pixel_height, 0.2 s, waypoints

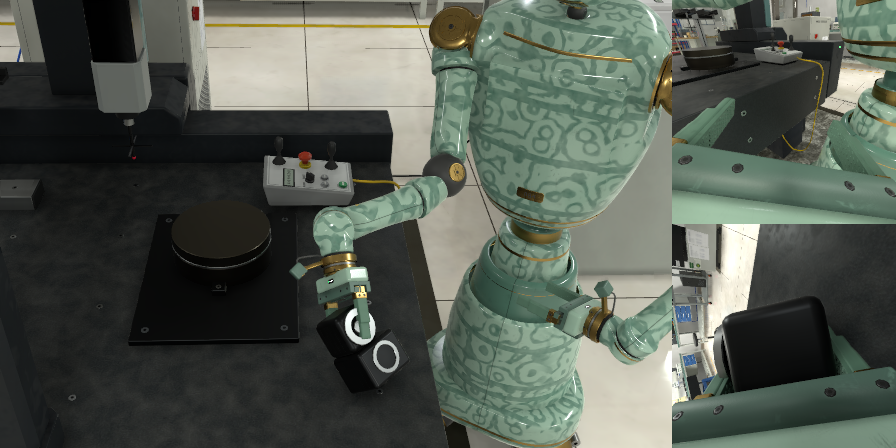R 53 991 1018, 17 63 -76, -53 71 47, 80. L 448 1031 1195, -70 7 71, 70 27 66, 110. Camera 1093, 2 58 81, 100 -3 0

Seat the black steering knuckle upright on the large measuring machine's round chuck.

R349333110498501498490 L537293062500500500500
